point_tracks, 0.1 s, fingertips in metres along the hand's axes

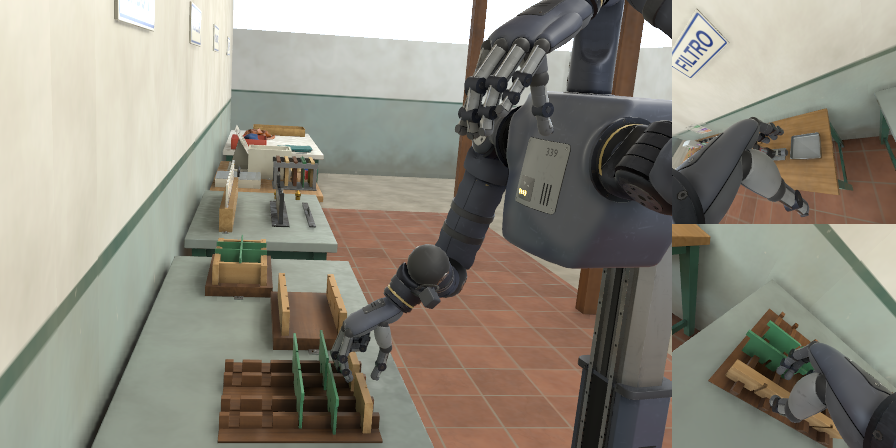R 45 260 1231, -6 97 22, -99 -4 -12, 32, tips 15 24 124, 24 70 125, 6 70 125, -10 40 66, -21 39 60. L 181 -104 736, -6 97 22, 83 -7 55, 96, tips 15 12 123, 21 -106 124, 4 -106 125, -13 -107 122, -28 -104 102. Camera 1436, 6 -97 -21
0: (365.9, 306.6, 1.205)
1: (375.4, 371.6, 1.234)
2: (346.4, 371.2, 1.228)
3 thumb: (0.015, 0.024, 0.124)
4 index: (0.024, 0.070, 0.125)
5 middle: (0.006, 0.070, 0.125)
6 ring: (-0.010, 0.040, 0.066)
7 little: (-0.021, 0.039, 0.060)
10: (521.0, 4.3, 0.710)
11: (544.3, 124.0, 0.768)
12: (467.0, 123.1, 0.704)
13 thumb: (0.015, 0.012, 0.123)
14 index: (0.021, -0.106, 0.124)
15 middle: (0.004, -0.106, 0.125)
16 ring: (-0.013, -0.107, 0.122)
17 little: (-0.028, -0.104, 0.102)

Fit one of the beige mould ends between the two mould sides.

0: (365.3, 314.7, 1.208)
1: (372.6, 379.3, 1.237)
2: (348.0, 379.0, 1.232)
3 thumb: (0.015, 0.028, 0.124)
4 index: (0.024, 0.066, 0.125)
5 middle: (0.006, 0.065, 0.125)
6 ring: (-0.010, 0.040, 0.065)
10: (520.7, 4.1, 0.710)
11: (544.1, 123.8, 0.768)
12: (466.8, 122.8, 0.704)
